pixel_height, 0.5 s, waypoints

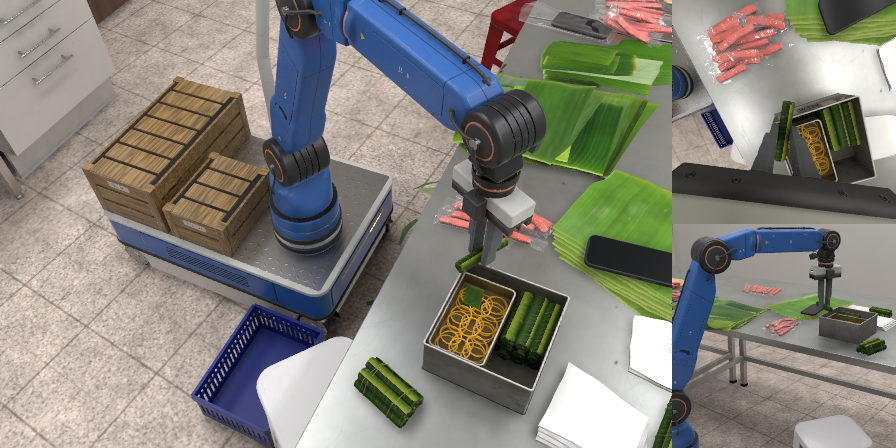R 183 843 651, 0 100 1, 54 1 -84, 20. Camera 976, -6 76 65, 100 8 0

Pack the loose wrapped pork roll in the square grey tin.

R523296122500448499499
